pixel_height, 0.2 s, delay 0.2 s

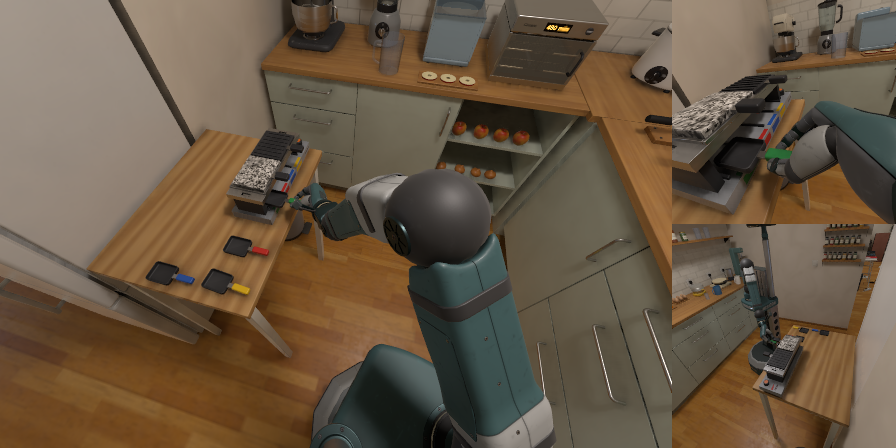R -120 627 504, -73 63 26, 31 -2 95, 5, tips 16 31 124, 16 59 125, 7 45 63. Base. Head 33 56. Camera 698, 0 83 56, 100 0 0

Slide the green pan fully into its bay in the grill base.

R292200070500498500495t502519494i503482493m500500500 B500500500
